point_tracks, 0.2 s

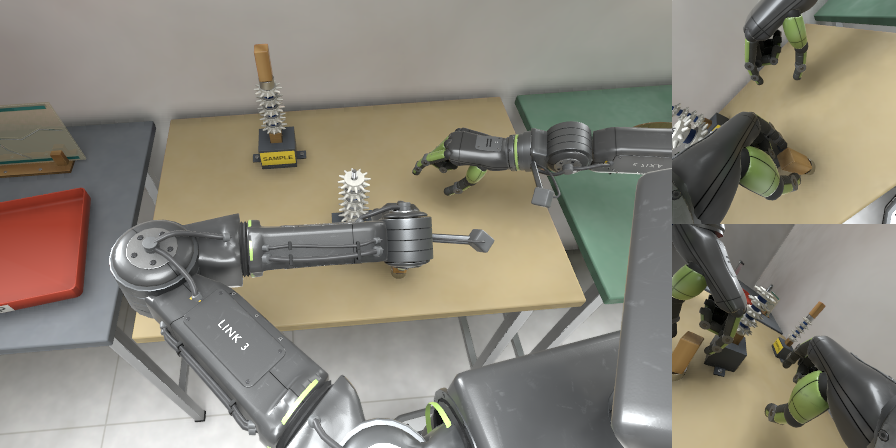R 178 -80 850, -46 39 79, -84 -48 -25, 37, tips 15 11 125, 15 83 125, 7 44 74, -9 40 66, -21 39 60. L 113 45 807, 2 57 82, -7 82 -57, 24, tips 15 -19 125, 15 -74 126, 6 -43 74, -10 -40 67, -22 -39 60. Base. Camera 767, -2 -57 -82
0: (480.4, 143.9, 0.754)
1: (445.7, 186.8, 0.857)
2: (420.8, 170.8, 0.842)
3: (0.015, 0.011, 0.125)
4: (0.015, 0.083, 0.125)
5: (0.007, 0.044, 0.074)
6: (-0.009, 0.040, 0.066)
7: (-0.021, 0.039, 0.060)
10: (408.5, 207.3, 0.709)
11: (401.1, 260.3, 0.794)
12: (400.8, 238.4, 0.819)
13: (0.015, -0.019, 0.125)
14: (0.015, -0.074, 0.126)
15: (0.006, -0.043, 0.074)
16: (-0.010, -0.040, 0.067)
17: (-0.022, -0.039, 0.060)
base: (0.000, 0.000, 0.000)

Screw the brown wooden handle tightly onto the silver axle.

0: (480.5, 143.9, 0.754)
1: (445.8, 186.8, 0.857)
2: (420.9, 170.8, 0.842)
6: (-0.009, 0.040, 0.065)
10: (408.4, 208.2, 0.710)
11: (401.1, 260.8, 0.796)
12: (400.8, 239.2, 0.820)
13: (0.015, -0.020, 0.125)
14: (0.015, -0.074, 0.125)
15: (0.006, -0.043, 0.075)
16: (-0.011, -0.040, 0.066)
17: (-0.021, -0.038, 0.060)
